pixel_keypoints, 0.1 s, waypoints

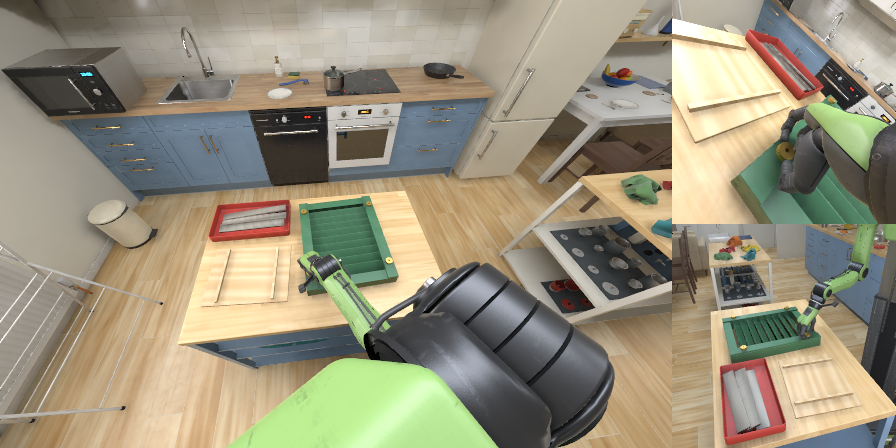R -93 183 829, 0 62 79, -52 -67 53, 13, tips 10 28 106, 26 67 108, 7 44 72, -10 41 64. Base. Head -35 52. Camera 818, 0 -62 -79

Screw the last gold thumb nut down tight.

R471548500475576503473569496t497508499i502492499m500500499r500500499 B500500500 E500500
